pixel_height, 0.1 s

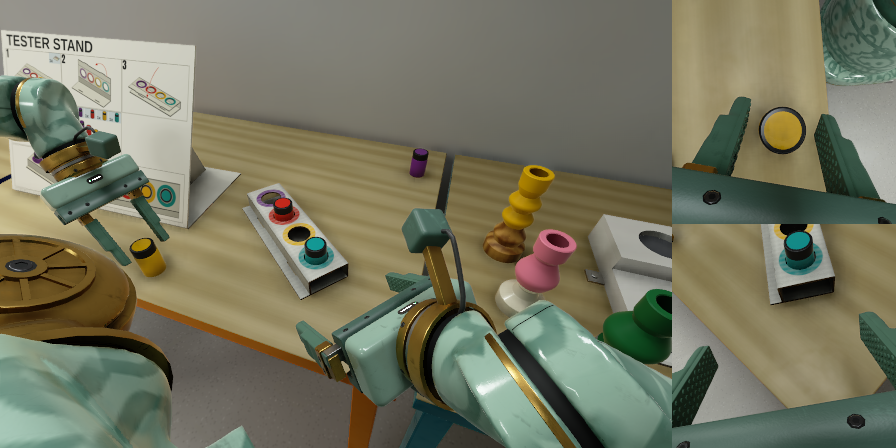R 20 296 201, -42 62 67, 84 -2 54, 108. L -286 336 334, 44 85 -30, -58 1 -82, 50. Base. Head 49 41. Camera 393, 0 66 75, 100 0 0

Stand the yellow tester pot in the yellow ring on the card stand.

R353305097500500500500 L142247053500500500500 B500500500
